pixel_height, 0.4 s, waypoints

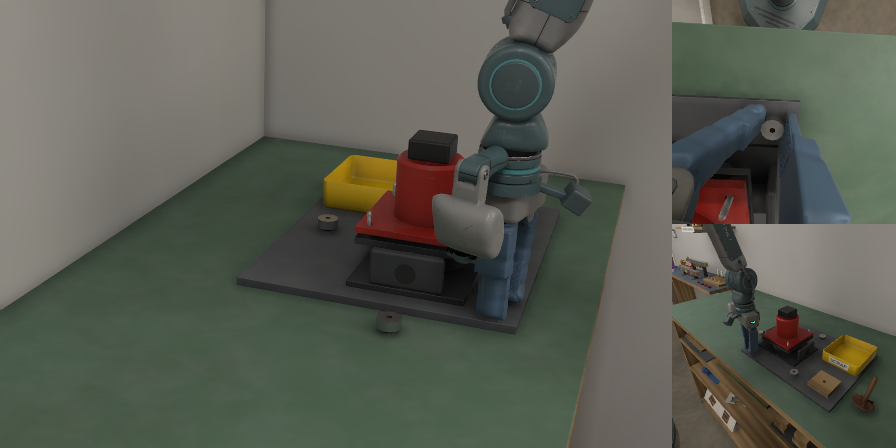R 188 466 987, 0 100 0, -54 0 -84, 25. Camera 488, 1 36 93, 100 -4 0

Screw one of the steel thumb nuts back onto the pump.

R494294034499500500476
